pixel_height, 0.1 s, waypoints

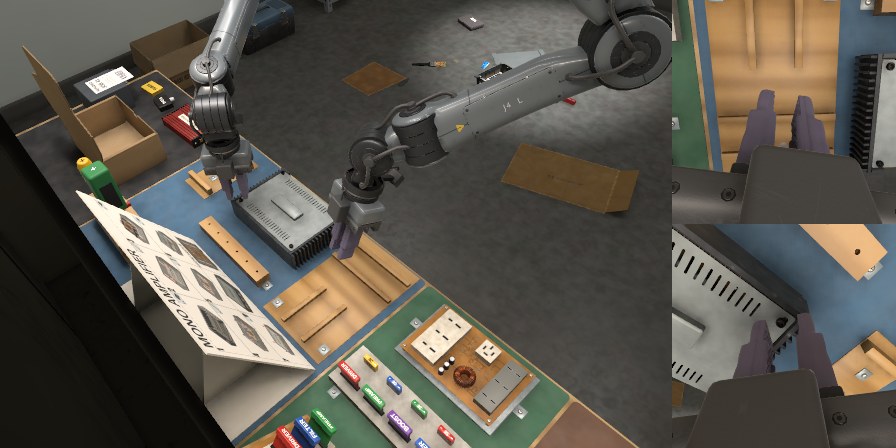R -266 790 805, 0 100 0, -100 0 -2, 22. L -37 736 595, -30 94 -17, -50 0 86, 17. Base. Camera 868, -5 75 66, 100 7 0

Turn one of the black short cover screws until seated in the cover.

R238194067500499500500 L341246132500500500500
